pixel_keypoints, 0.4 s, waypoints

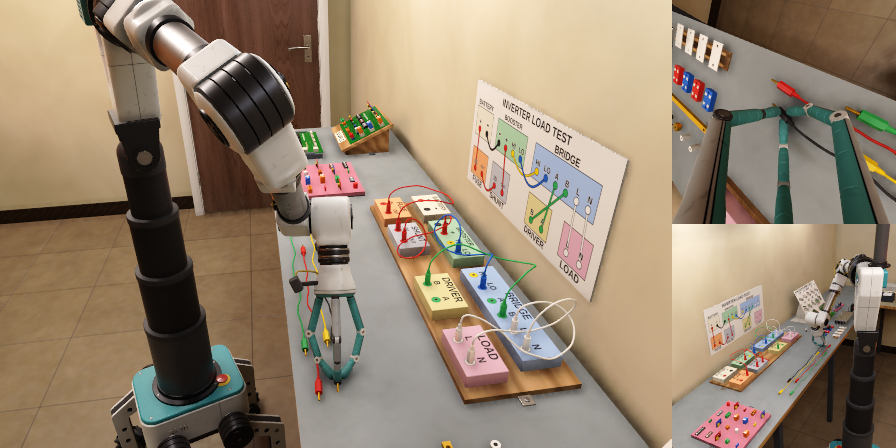R 2 277 944, 3 100 -5, -2 5 100, 10, tips 0 -12 198, 9 5 198, -10 5 198. Base. Camera 703, -2 -88 -47

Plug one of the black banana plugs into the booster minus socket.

R498606486500708491500704481t500512496i480490492m521490491 B500500500
